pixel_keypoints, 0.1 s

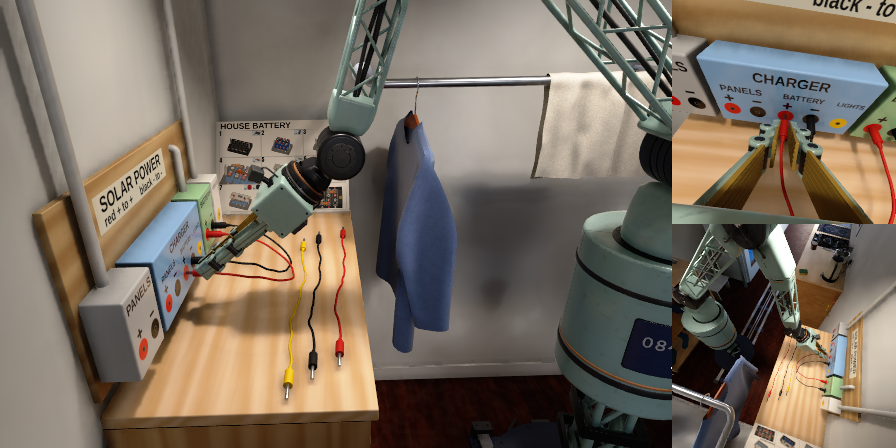R -247 79 860, -75 61 25, -4 -41 91, 14. Base. Camera 541, -2 -91 -41

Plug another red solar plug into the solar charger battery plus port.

R412503500368562507369554491 B500500500
